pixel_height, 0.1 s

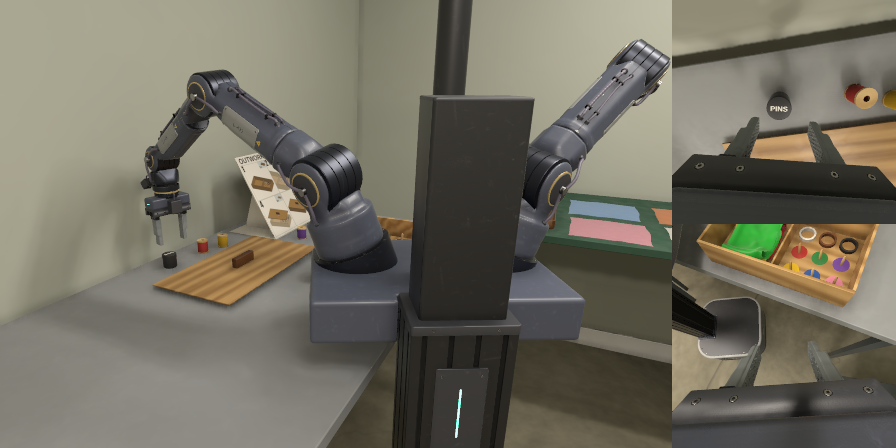R 492 339 1246, -59 81 -2, -4 0 100, 60. L -459 420 1213, 1 100 0, 63 0 77, 62. Base. Camera 510, 0 30 95, 100 -1 0

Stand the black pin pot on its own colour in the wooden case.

R508207171500500500500 L167240079500497500500 B500500500
